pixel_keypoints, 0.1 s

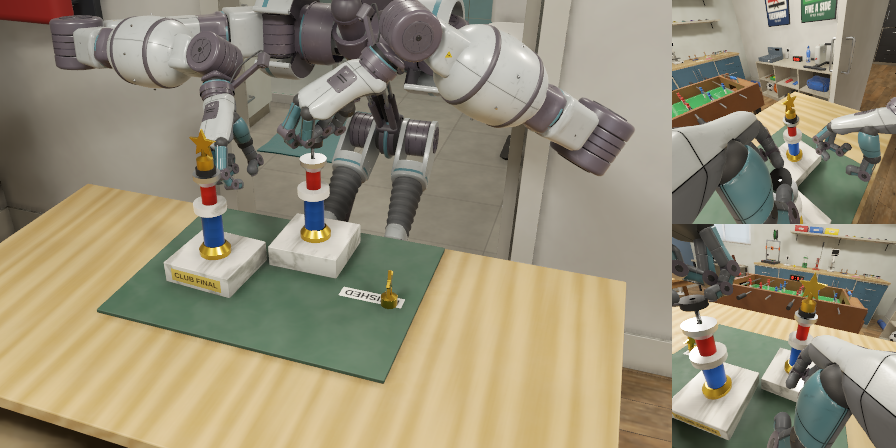R -167 -78 1325, 40 86 33, -36 47 -81, 23, tips 24 28 133, 25 88 135, 9 55 93. L -42 -138 1200, -24 62 75, 79 -33 52, 14, tips 25 -33 133, 26 -81 135, 9 -55 79. Camera 1558, -1 -86 -51

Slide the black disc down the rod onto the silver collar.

R382350500417428502404445498t500500500i500500500m500500500 L485299498479375498470381505t500497498i501505498m500500500
